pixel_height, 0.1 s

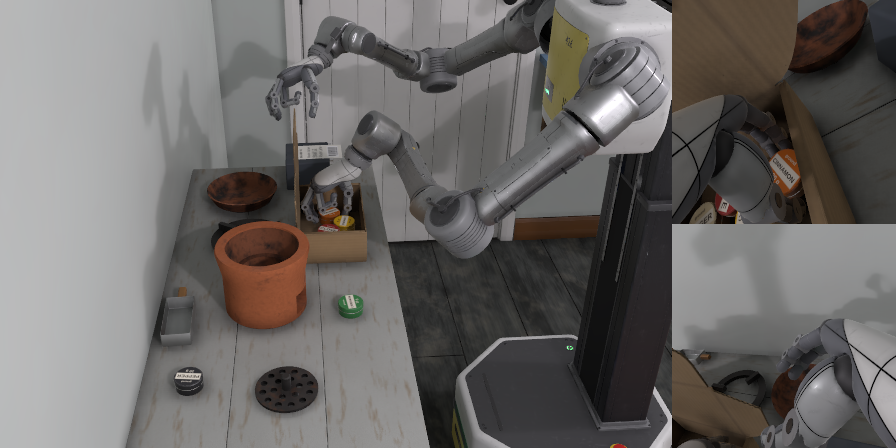R -107 691 1638, 4 71 -71, -100 1 -5, 63, tips 12 12 134, 26 90 135, 7 91 135, -11 43 71. L -30 891 1506, 0 100 0, 98 0 19, 53, tips 13 -16 134, 26 -85 136, 7 -85 135, -11 -45 66. Base. Camera 912, -1 52 85, 100 2 0

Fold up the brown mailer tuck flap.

R294111224504500501501t500500500i500500500m500500500r500501500 L328209031500500500501t500500500i500500500m500500500r500501505 B500500500
